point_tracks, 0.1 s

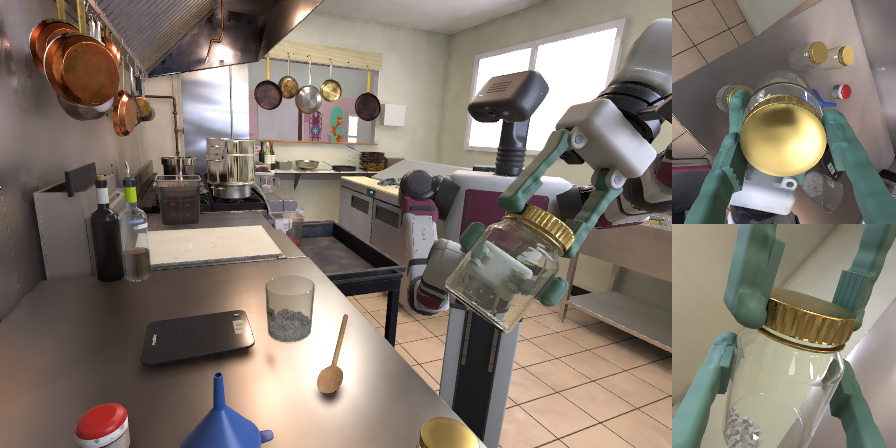R 180 41 374, -26 -17 -95, -75 -59 31, 76. L 212 -3 374, -61 79 2, -77 -59 -23, 65. Camera 456, 4 -97 -24
0: (491.0, 268.5, 0.489)
1: (552.0, 292.2, 0.360)
2: (468.9, 234.5, 0.389)
10: (612.6, 127.7, 0.372)
11: (513.1, 195.0, 0.364)
12: (565.8, 243.8, 0.383)

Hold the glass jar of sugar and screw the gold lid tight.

0: (489.7, 267.5, 0.489)
1: (545.5, 287.3, 0.363)
2: (476.9, 238.9, 0.385)
10: (612.3, 127.6, 0.373)
11: (505.5, 188.0, 0.363)
12: (572.2, 249.1, 0.385)
